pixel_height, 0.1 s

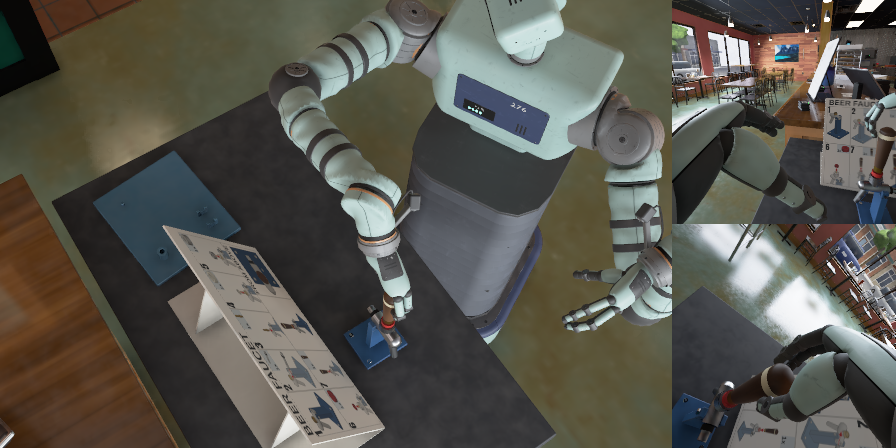R 114 1257 518, -1 100 0, 34 0 -94, 37, tips 12 14 104, 20 64 105, 6 64 105. L 393 1190 492, -77 62 11, 34 26 90, 81, tips 13 10 103, 18 -89 104, 3 -89 105. Base. Camera 1522, 1 89 46, 100 -2 0

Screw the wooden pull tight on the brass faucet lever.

R391297265500446500497t500503500i500497500m500498500 L573297331 B500500500
